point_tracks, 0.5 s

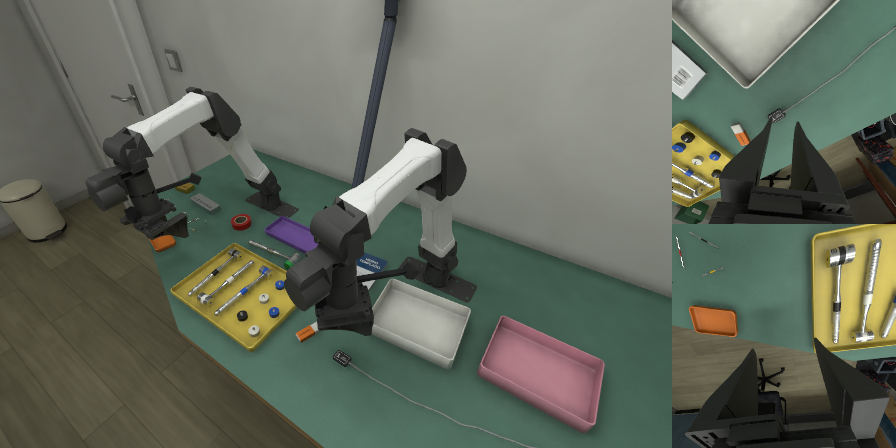R -421 13 940, 1 79 62, 84 32 -43, 75. L 60 197 700, 6 79 61, 13 60 -79, 30. Camera 713, -3 -78 -63
0: (160.4, 189.2, 0.865)
1: (163.2, 222.0, 0.960)
2: (186.8, 233.9, 0.919)
10: (364.9, 281.3, 0.627)
11: (368.0, 334.3, 0.681)
12: (363.1, 313.3, 0.720)

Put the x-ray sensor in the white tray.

10: (355.5, 301.6, 0.635)
11: (354.7, 352.5, 0.689)
12: (358.9, 330.8, 0.728)
